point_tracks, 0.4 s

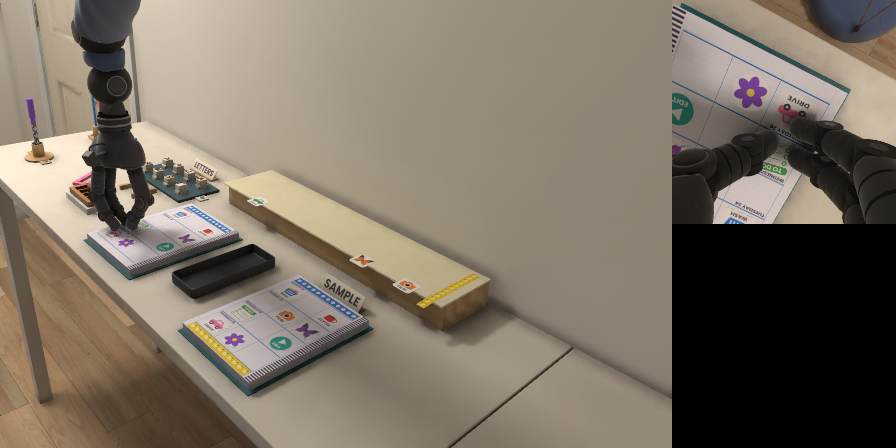R -417 -10 1192, -2 93 37, -92 -16 36, 8, tips 0 -16 177, 15 14 178, -15 15 178. Camera 530, 5 -89 -44
0: (117.5, 159.0, 1.148)
1: (129.7, 218.9, 1.187)
2: (118.6, 216.6, 1.197)
3: (0.000, -0.016, 0.177)
4: (0.015, 0.014, 0.178)
5: (-0.015, 0.015, 0.178)

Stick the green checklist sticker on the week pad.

0: (117.6, 159.5, 1.149)
1: (129.0, 219.6, 1.187)
2: (118.5, 216.9, 1.199)
4: (0.015, 0.015, 0.178)
5: (-0.015, 0.014, 0.178)
